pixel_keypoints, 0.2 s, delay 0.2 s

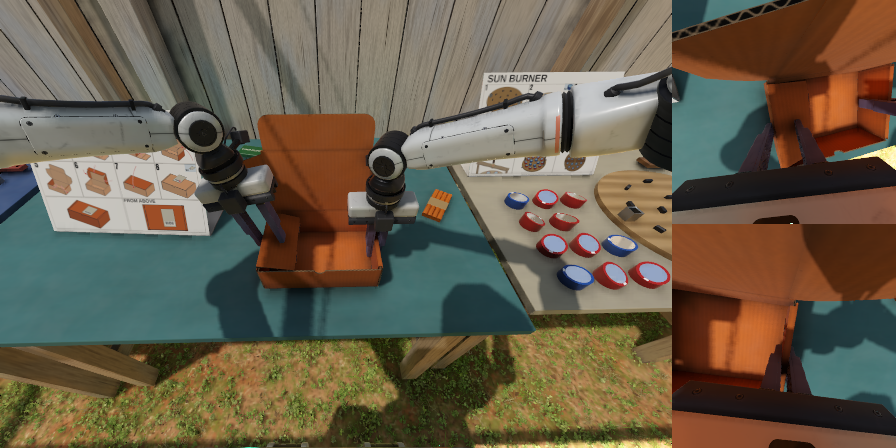R 89 62 586, 0 66 75, 100 -2 1, 9. L -145 29 543, 22 65 73, 98 -16 -15, 40. Base. Head 0 48. Camera 506, 0 -67 -74

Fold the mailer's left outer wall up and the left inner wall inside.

R543487503532539502540538501 L412462511446518514423522508 B500500500 E500499
